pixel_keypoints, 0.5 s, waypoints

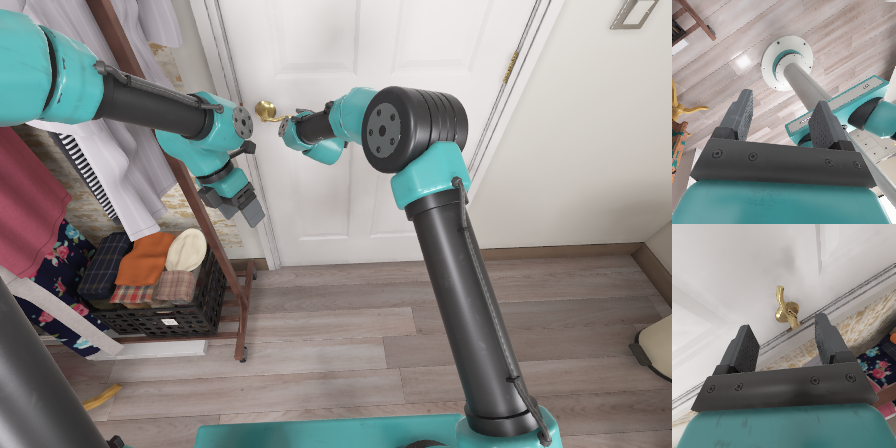R -98 -283 939, -37 -48 80, -15 87 46, 70. L -191 -22 669, 29 71 65, 79 20 -57, 70. Camera 1496, 0 -64 -77

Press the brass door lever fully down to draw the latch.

R475377509465333502465379510 L379421498424498494397485498
